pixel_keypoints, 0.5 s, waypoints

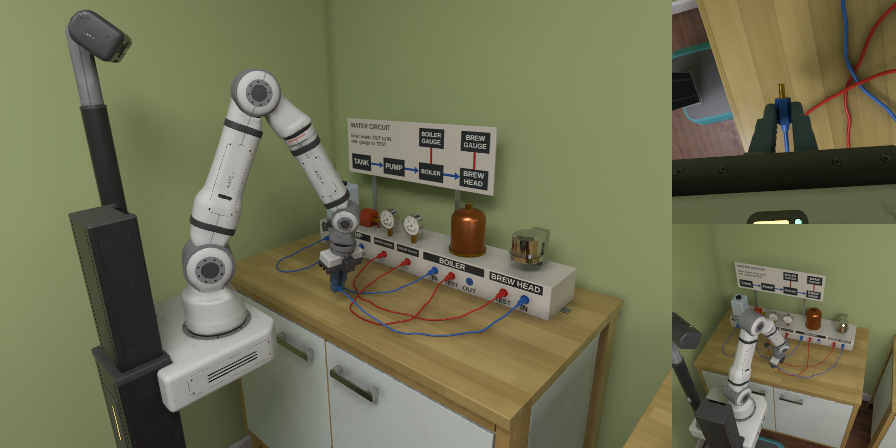R 4 171 1306, -10 85 52, 82 -23 53, 14. Base. Camera 652, -5 -95 -32

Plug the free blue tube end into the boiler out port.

R554536486549588498556588484
